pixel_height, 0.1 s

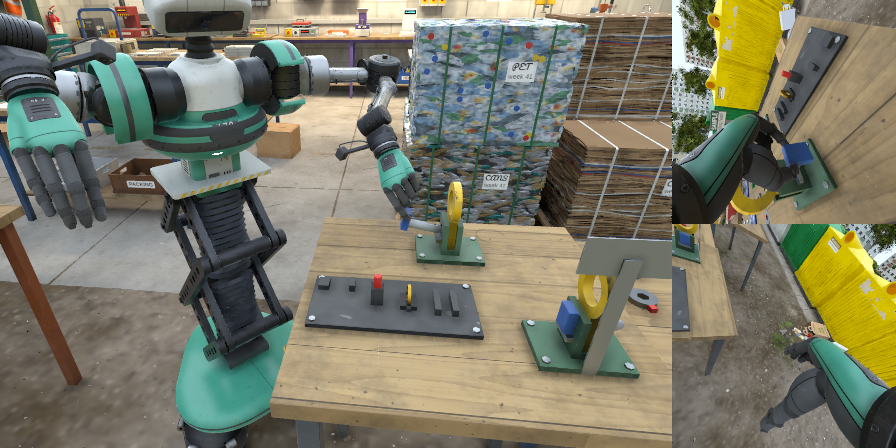R -340 235 502, 0 100 0, 62 0 -79, 96, tips 15 -12 123, 21 106 124, 4 106 125, -13 107 122, -28 104 102. L 156 432 835, 50 86 -7, 12 2 99, 16, tips 18 -25 124, 18 -68 125, 6 -45 63, -10 -42 56, -22 -42 51. Base. Camera 537, -1 49 87, 100 1 0

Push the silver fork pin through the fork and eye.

R084197302 L410213097500500500485t502469489i502531487m500500500r500500500l500500500 B500500500
